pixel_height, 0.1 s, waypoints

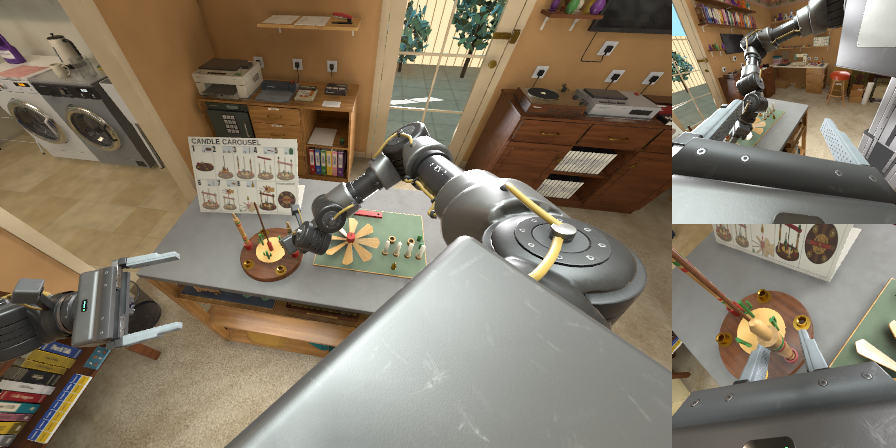R -150 644 482, -45 72 54, 78 1 63, 41. L -281 388 179, 95 7 31, 28 29 -92, 110. Base. Head -39 50. Camera 756, 0 76 64, 100 0 0

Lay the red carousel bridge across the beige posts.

R290237113502500501500 L170289369 B500500500 E501500
